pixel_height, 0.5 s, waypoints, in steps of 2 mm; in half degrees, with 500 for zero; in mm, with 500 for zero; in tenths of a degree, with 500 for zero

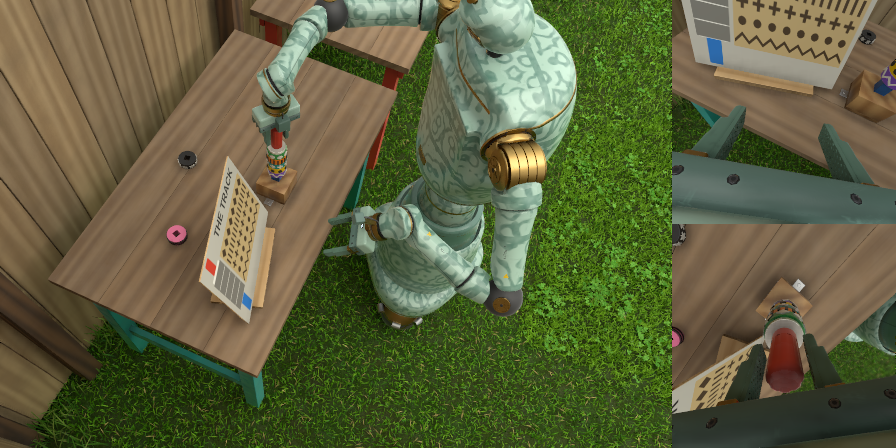R -51 1200 898, 0 100 1, 86 0 50, 42. L 102 1288 656, -78 62 9, 12 1 99, 80. Base. Camera 2171, 8 88 47, 100 -9 0

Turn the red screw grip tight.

R275136486499373499500 L331236442 B500500500
